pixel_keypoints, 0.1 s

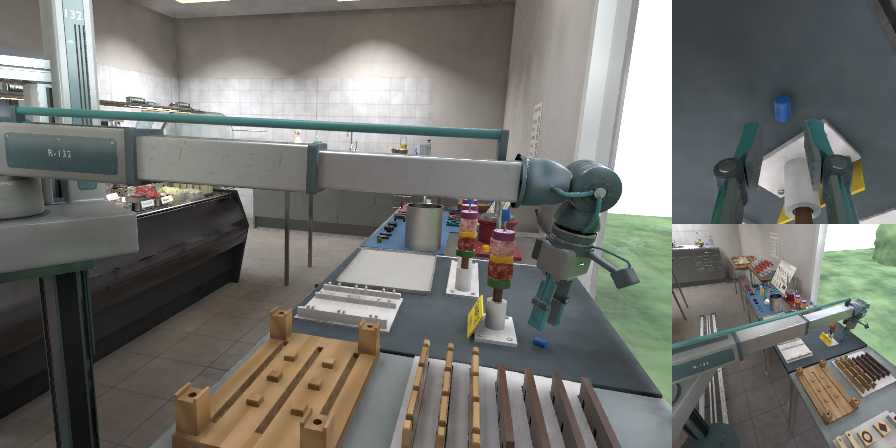R 348 155 751, -13 93 34, -83 8 -55, 30. Base. Camera 1167, 3 -98 -20

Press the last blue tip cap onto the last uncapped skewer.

R729540499 B500500500
